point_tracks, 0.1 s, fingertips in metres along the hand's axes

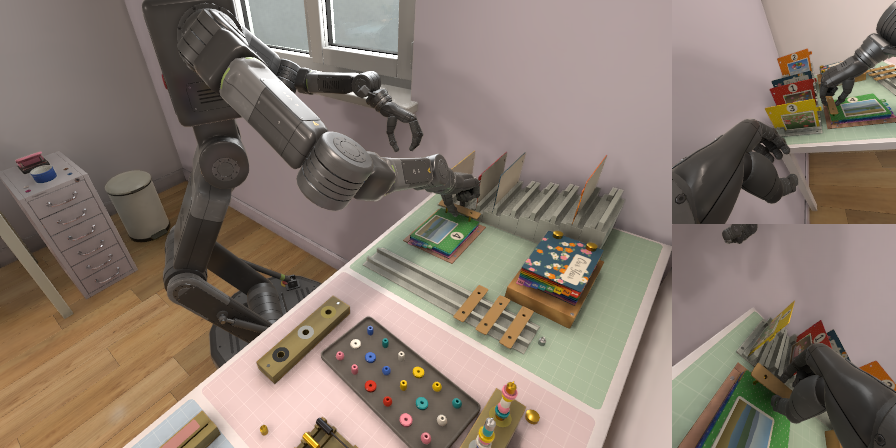R 321 -44 1001, 34 71 61, 63 -66 41, 10, tips 15 28 125, 15 63 125, 6 44 72, -10 40 64, -22 40 58. L 206 -233 1157, 12 96 26, -92 1 39, 31, tips 15 -24 124, 21 -70 125, 4 -69 125, -12 -70 122, -28 -72 109. Base. Camera 644, -7 -79 -60
0: (450.7, 169.3, 0.928)
1: (455.1, 209.8, 0.995)
2: (460.8, 202.4, 1.008)
3 thumb: (0.015, 0.028, 0.125)
4 index: (0.015, 0.063, 0.125)
5 middle: (0.006, 0.044, 0.072)
6 ring: (-0.010, 0.040, 0.064)
7 little: (-0.022, 0.040, 0.058)
10: (400.3, 104.6, 1.126)
11: (394.9, 146.6, 1.167)
12: (411.6, 145.2, 1.147)
13 thumb: (0.015, -0.024, 0.124)
14 index: (0.021, -0.070, 0.125)
15 middle: (0.004, -0.069, 0.125)
16 ring: (-0.012, -0.070, 0.122)
17 little: (-0.028, -0.072, 0.109)
base: (0.000, 0.000, 0.000)

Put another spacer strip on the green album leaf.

0: (449.9, 172.4, 0.933)
1: (454.5, 212.1, 1.001)
2: (459.8, 205.5, 1.012)
3 thumb: (0.015, 0.030, 0.124)
4 index: (0.015, 0.061, 0.124)
5 middle: (0.006, 0.043, 0.073)
7 little: (-0.021, 0.040, 0.057)
10: (400.2, 104.6, 1.125)
11: (394.8, 146.6, 1.166)
12: (411.5, 145.2, 1.147)
15 middle: (0.004, -0.070, 0.125)
